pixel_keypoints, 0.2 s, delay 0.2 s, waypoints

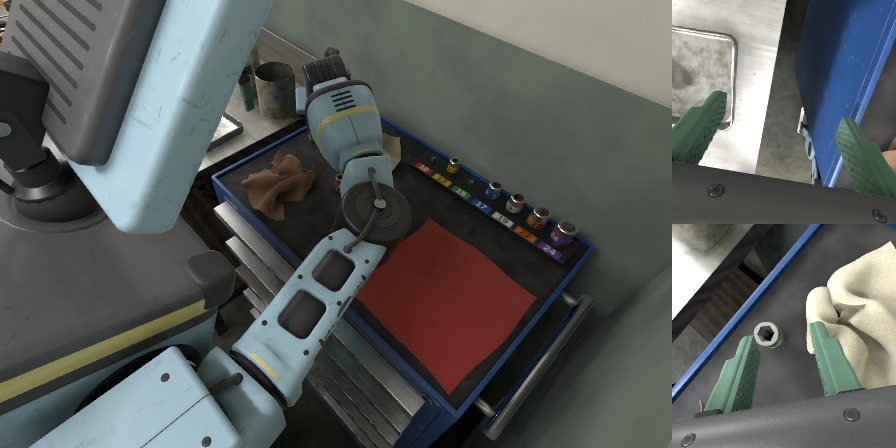R -31 -246 889, -6 5 100, 100 -5 6, 41. L -233 -303 910, 3 60 80, 66 59 -47, 88. Base. Camera 761, 1 -63 -78

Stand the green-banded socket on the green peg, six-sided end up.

R479307518464337514490335517 L389235499414323499390294499 B500500500
